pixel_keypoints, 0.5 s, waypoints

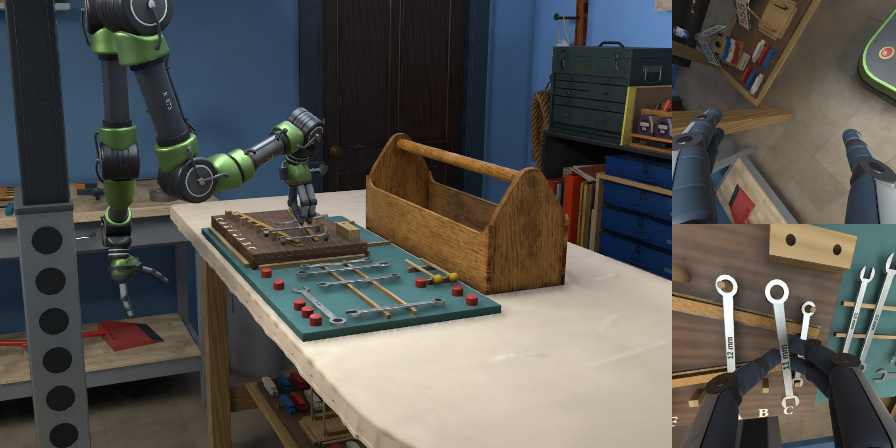R -85 -16 2041, 12 99 10, 52 2 -85, 5, tips 0 -11 145, 12 11 147, -12 12 146. L -573 219 2440, 50 77 41, -52 64 -57, 126, tips 0 75 145, 12 -74 147, -12 -74 147. Base. Camera 1528, 0 -97 -23

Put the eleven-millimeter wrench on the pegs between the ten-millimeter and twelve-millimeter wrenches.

R461422505461491505463492508t500515492i500487495m500489495 L288562500 B500500500
